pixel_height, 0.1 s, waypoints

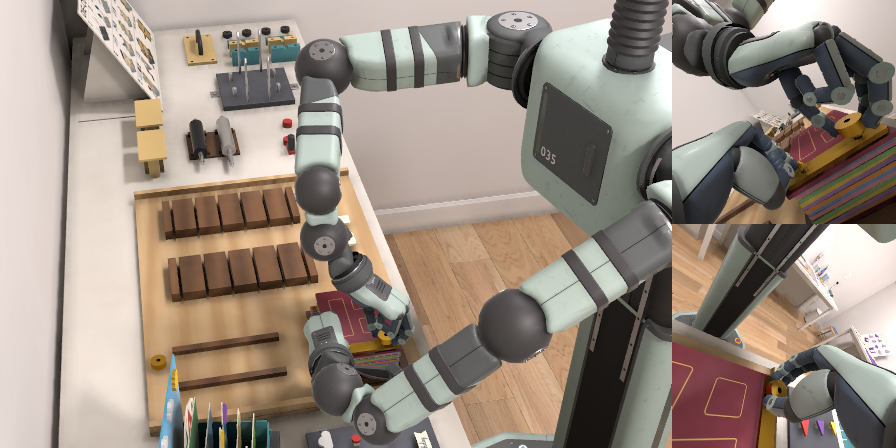R 84 999 1037, 1 100 0, 95 -1 -31, 18, tips 13 24 104, 20 53 105, 5 55 106, -9 36 48. L 3 1014 1038, 8 80 60, 31 55 -77, 0, tips 18 -36 68, 15 -38 104, 5 -36 63, -8 -34 56. Base. Camera 1087, 0 60 80, 100 -1 0

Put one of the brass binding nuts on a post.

R385333087501500500486t499508498i500499500m500493498r500499501 L333339070500500500500t501499500i499499500m500500500r500500499 B500500500
